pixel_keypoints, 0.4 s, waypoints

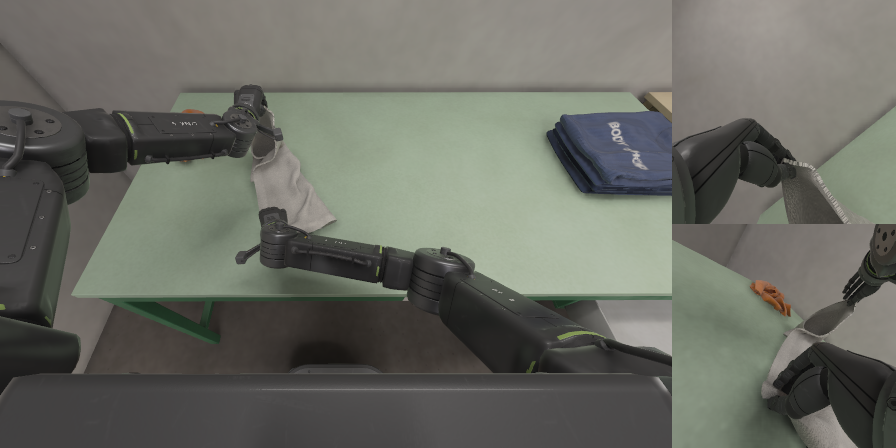R -171 15 696, -12 33 93, -29 -91 29, 10, tips 13 25 105, 18 47 106, 3 47 106, -10 46 103, -24 45 92. L -190 -304 692, 0 -17 99, 1 99 17, 0, tips 12 -34 105, 18 -44 106, 4 -41 105, -10 -38 102, -23 -40 92. Base. Head 0 57. Camera 1411, 0 -54 -84

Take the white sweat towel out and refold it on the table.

R430490498435512507433500500t500502499i500493498m500491500r500492499l501495500 L412303502427331501426319501t506461475i496524487m501512493r500500500 B500500500
